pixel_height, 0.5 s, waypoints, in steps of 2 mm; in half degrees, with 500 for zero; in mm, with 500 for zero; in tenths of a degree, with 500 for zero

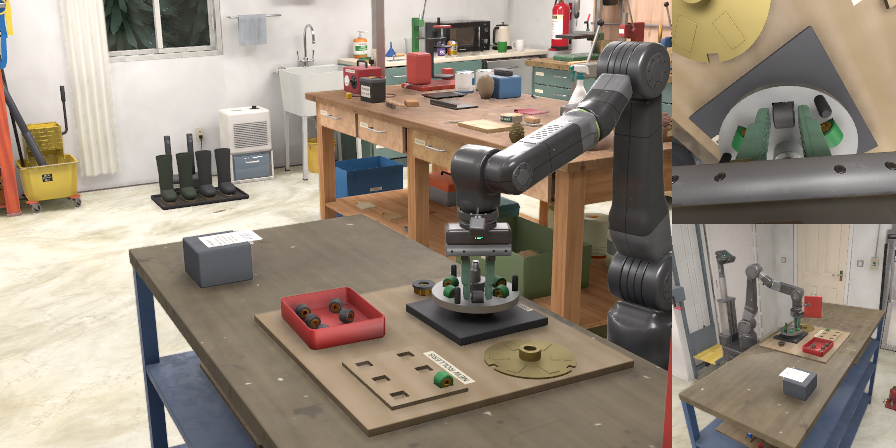R 233 539 1432, 0 100 0, -100 0 8, 27. Base. Camera 1705, -1 27 96, 100 3 0

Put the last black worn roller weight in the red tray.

R476280593500500500473 B500500500
